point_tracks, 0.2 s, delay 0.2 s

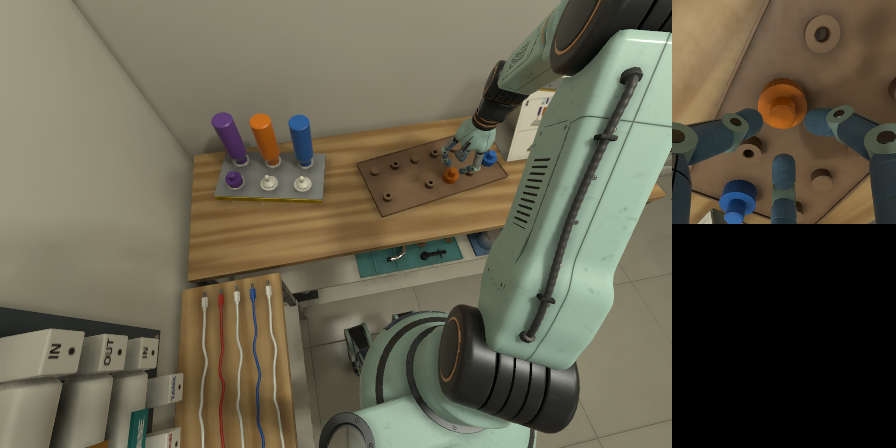R 351 -176 781, -1 44 90, -33 -85 42, 34, tips 0 -25 147, 22 12 147, -21 12 147. Base. Head -14 64. Camera 1507, 0 -44 -90
0: (477.0, 130.5, 0.674)
1: (462.1, 169.0, 0.770)
2: (452.3, 154.8, 0.792)
3: (0.000, -0.025, 0.147)
4: (0.022, 0.012, 0.147)
5: (-0.021, 0.012, 0.147)
base: (0.000, 0.000, 0.000)
head: (-0.251, 1.119)

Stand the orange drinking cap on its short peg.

0: (475.7, 132.3, 0.679)
1: (461.3, 170.2, 0.776)
2: (451.6, 156.1, 0.798)
3: (0.000, -0.026, 0.146)
4: (0.022, 0.012, 0.146)
5: (-0.021, 0.012, 0.146)
